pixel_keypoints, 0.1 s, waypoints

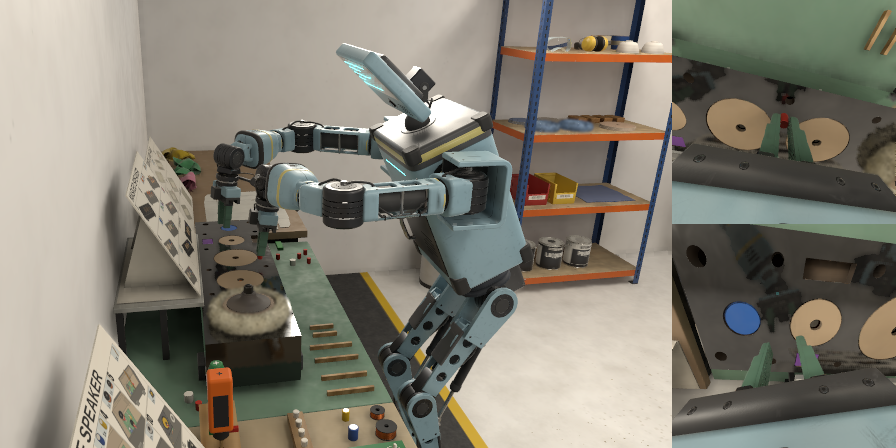R -348 -6 1926, -12 95 28, 53 30 -79, 34. L -207 72 1711, -18 94 31, 23 34 -91, 12. Base. Camera 835, 3 -94 -34

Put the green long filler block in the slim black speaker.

R401435520395487517404493522 L431475500425539503424535497 B500500500
